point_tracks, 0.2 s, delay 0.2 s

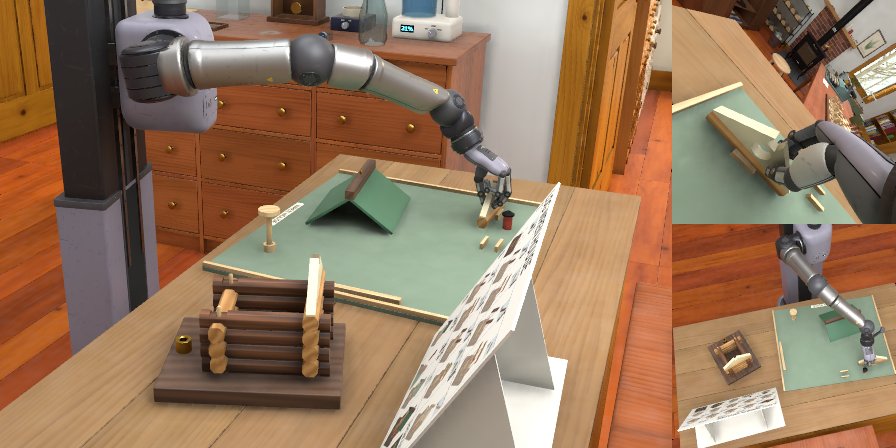R 301 -45 1679, -2 92 38, 90 18 -39, 9, tips 13 26 104, 20 48 105, 6 48 105, -9 34 55. Base. Camera 643, 2 -92 -38
0: (495.6, 140.7, 1.633)
1: (482.9, 198.7, 1.685)
2: (497.4, 201.2, 1.674)
3: (0.013, 0.026, 0.104)
4: (0.020, 0.048, 0.105)
5: (0.006, 0.048, 0.105)
6: (-0.009, 0.034, 0.055)
base: (0.000, 0.000, 0.000)

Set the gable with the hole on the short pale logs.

0: (497.0, 127.0, 1.623)
1: (486.2, 186.2, 1.673)
2: (496.4, 187.8, 1.665)
3: (0.014, 0.038, 0.100)
4: (0.019, 0.042, 0.103)
5: (0.005, 0.042, 0.102)
6: (-0.009, 0.034, 0.051)
